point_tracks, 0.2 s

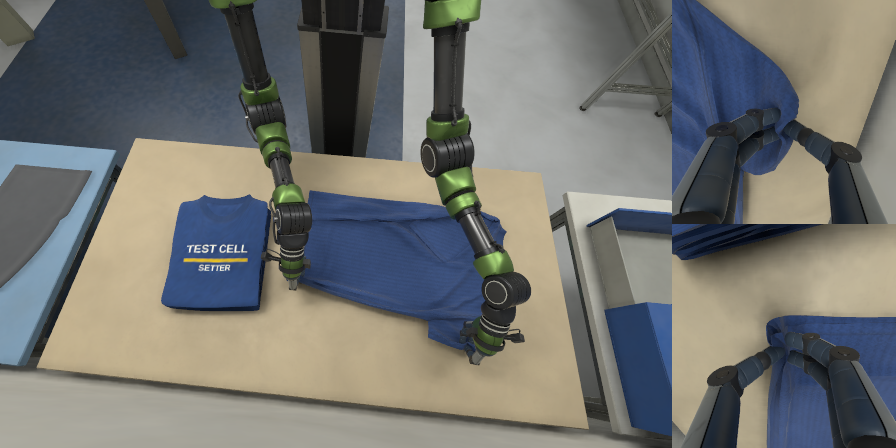R -112 152 911, -1 46 89, 12 -88 46, 0, tips 0 -8 143, 12 9 145, -12 9 145. L 348 321 826, -3 54 84, -17 83 -54, 1, tips 0 8 142, 12 -11 145, -12 -10 145. Base. Camera 942, 1 -39 -92
0: (291.8, 260.6, 0.804)
1: (295.8, 278.6, 0.906)
2: (297.0, 272.0, 0.915)
3: (0.000, -0.008, 0.143)
4: (0.012, 0.009, 0.145)
5: (-0.012, 0.009, 0.145)
10: (486.7, 333.7, 0.725)
11: (466.8, 348.8, 0.820)
12: (466.4, 340.5, 0.831)
13: (0.000, 0.008, 0.142)
14: (0.012, -0.011, 0.145)
15: (-0.012, -0.010, 0.145)
base: (0.000, 0.000, 0.000)

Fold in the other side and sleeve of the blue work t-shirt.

0: (291.6, 260.5, 0.804)
1: (295.4, 278.8, 0.905)
2: (296.6, 272.2, 0.915)
3: (0.000, 0.001, 0.138)
4: (0.012, 0.002, 0.142)
5: (-0.012, 0.001, 0.142)
10: (487.8, 334.5, 0.723)
11: (468.0, 349.6, 0.819)
12: (467.5, 341.8, 0.829)
13: (0.000, -0.001, 0.138)
14: (0.012, -0.003, 0.142)
15: (-0.012, -0.003, 0.142)
